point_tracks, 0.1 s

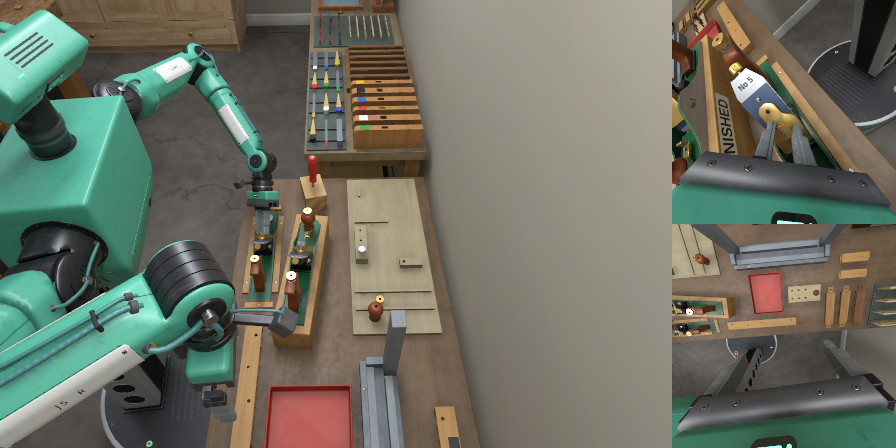R -146 199 614, 1 65 76, 12 75 -65, 110. L -224 20 1374, 0 100 7, -66 -6 74, 24. Base. Camera 1116, -1 -65 -76
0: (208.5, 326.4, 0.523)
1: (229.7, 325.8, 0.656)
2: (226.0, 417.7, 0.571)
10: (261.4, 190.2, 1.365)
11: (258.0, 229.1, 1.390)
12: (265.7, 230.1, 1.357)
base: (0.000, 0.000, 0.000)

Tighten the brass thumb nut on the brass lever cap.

0: (209.4, 326.6, 0.523)
1: (230.3, 325.9, 0.656)
2: (226.7, 417.8, 0.572)
10: (262.4, 190.3, 1.366)
11: (259.9, 229.3, 1.390)
12: (266.6, 230.0, 1.360)
